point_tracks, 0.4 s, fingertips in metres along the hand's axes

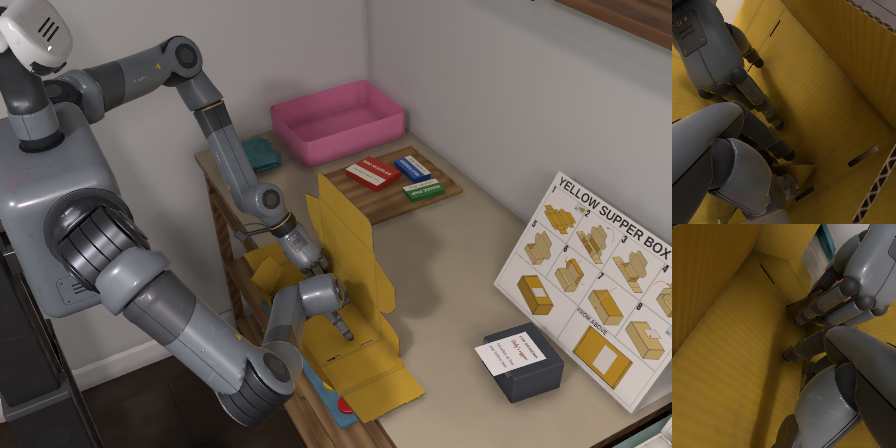R 11 204 1555, 42 63 65, -28 -59 75, 74, tips 17 -14 120, 29 108 123, 6 44 75, -13 40 67. L -62 114 1639, 23 49 84, -62 -59 51, 7, tips 19 -41 121, 26 -76 129, 6 -53 124, -13 -49 120. Base. Camera 1123, -6 -79 -61
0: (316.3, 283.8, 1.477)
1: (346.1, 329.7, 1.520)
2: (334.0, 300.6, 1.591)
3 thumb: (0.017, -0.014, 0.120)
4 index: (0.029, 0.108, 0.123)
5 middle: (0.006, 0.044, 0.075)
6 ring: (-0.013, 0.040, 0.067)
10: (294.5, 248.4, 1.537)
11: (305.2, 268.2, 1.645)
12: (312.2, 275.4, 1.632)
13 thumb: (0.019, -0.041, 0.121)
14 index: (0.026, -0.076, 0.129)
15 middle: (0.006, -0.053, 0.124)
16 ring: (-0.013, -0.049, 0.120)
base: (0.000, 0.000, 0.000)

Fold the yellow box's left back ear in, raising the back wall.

0: (317.7, 291.9, 1.491)
1: (345.6, 335.8, 1.538)
2: (335.6, 311.9, 1.598)
3 thumb: (0.025, -0.009, 0.122)
4 index: (0.029, 0.105, 0.124)
6 ring: (-0.013, 0.040, 0.066)
10: (297.6, 252.0, 1.555)
11: (308.0, 272.3, 1.661)
12: (313.2, 277.6, 1.651)
13 thumb: (0.021, -0.062, 0.111)
14 index: (0.026, -0.080, 0.129)
15 middle: (0.006, -0.042, 0.120)
16 ring: (-0.013, -0.047, 0.119)
